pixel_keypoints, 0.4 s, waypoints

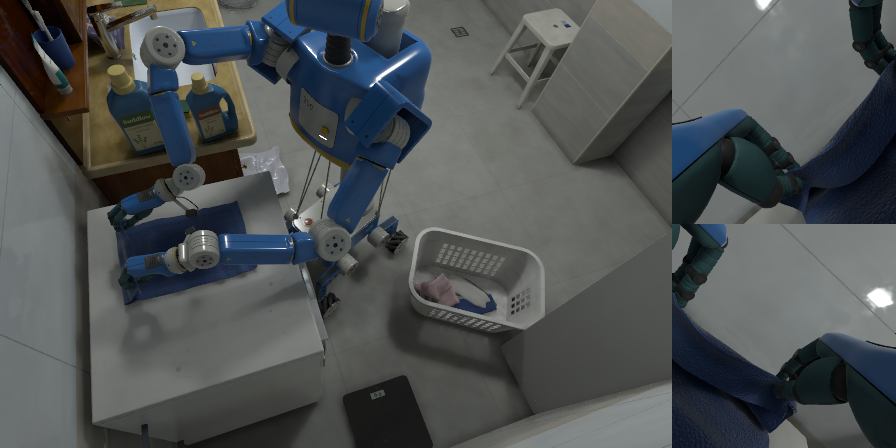R -564 6 1124, -56 62 55, -71 -1 -71, 0, tips 16 55 122, 21 71 125, 4 69 126. L -514 145 1045, -59 55 59, 75 10 65, 0, tips 15 -33 124, 22 -49 125, 2 -47 124. Base. Camera 1909, 4 -51 -86

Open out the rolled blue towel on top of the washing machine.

R303470519298511525282512511t499469503i500499500m500501500 L308558520303593526286593514t500509500i500481501m501479502
